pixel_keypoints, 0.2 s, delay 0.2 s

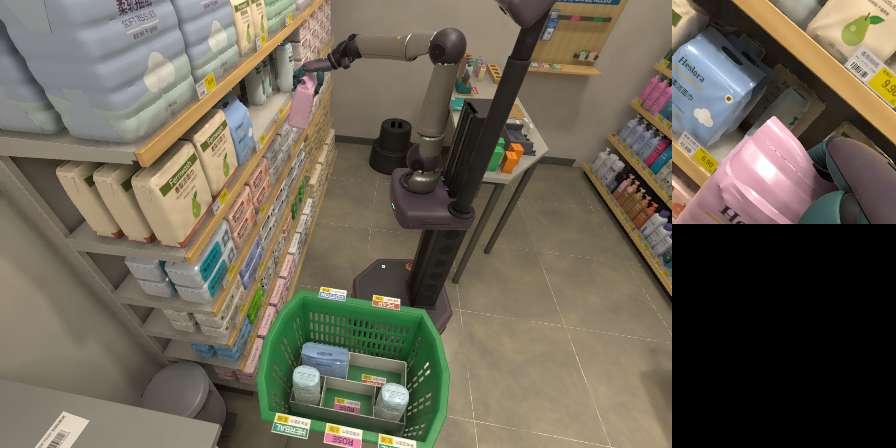R -114 -496 1187, -39 67 64, -92 -26 -29, 52, tips 16 17 125, 20 90 128, 4 78 126, -13 85 122, -28 86 109. Base. Camera 1702, 2 -72 -69

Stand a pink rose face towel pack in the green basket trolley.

R479290450475343448461338443t500516497i500501499m500494498r500499500l500500500 B500500500
